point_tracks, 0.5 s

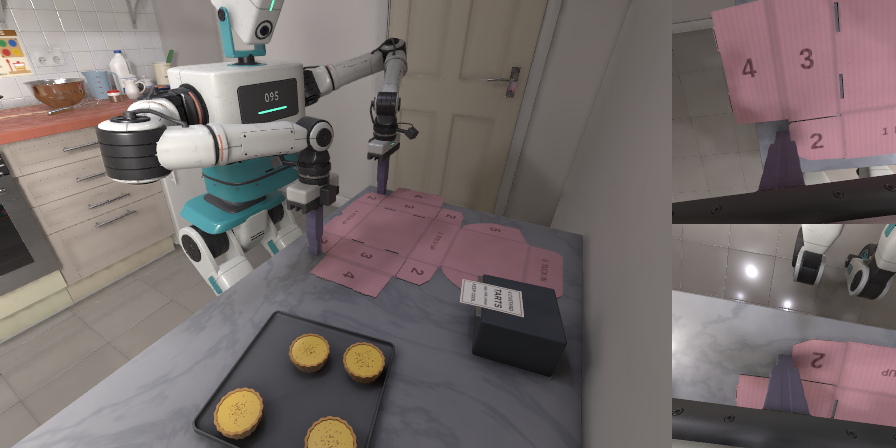R -48 57 762, -2 89 46, 51 -38 77, 0. L 143 -105 1039, 2 85 53, -51 46 -72, 0. Base. Camera 1242, -1 -87 -50
0: (313.4, 199.4, 0.707)
1: (311.6, 249.8, 0.754)
2: (316.5, 245.9, 0.769)
10: (383.1, 152.2, 0.976)
11: (379.4, 190.4, 1.032)
12: (382.1, 188.0, 1.047)
base: (0.000, 0.000, 0.000)

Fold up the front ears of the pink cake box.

0: (313.7, 196.7, 0.719)
1: (312.1, 246.0, 0.769)
2: (317.1, 242.2, 0.783)
10: (385.7, 152.0, 0.981)
11: (382.3, 190.1, 1.037)
12: (385.0, 187.6, 1.051)
